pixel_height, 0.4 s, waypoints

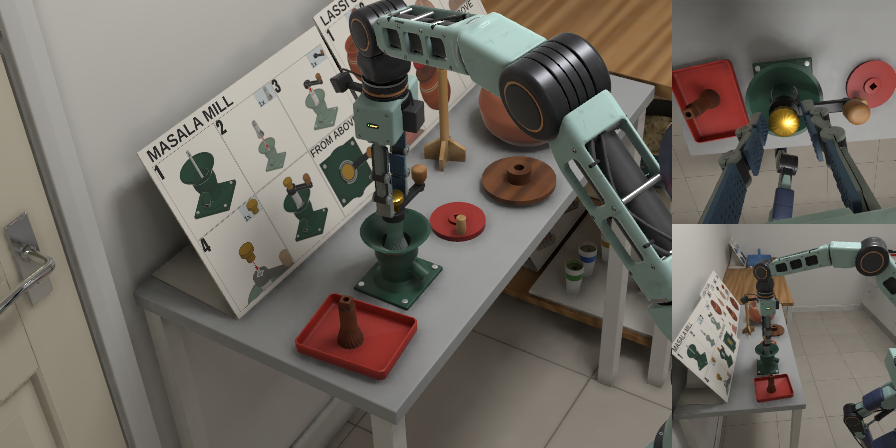R -7 1027 1306, -1 100 0, 43 0 90, 41. Camera 1202, -6 64 77, 100 9 0

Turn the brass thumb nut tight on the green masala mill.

R392192175500397500500
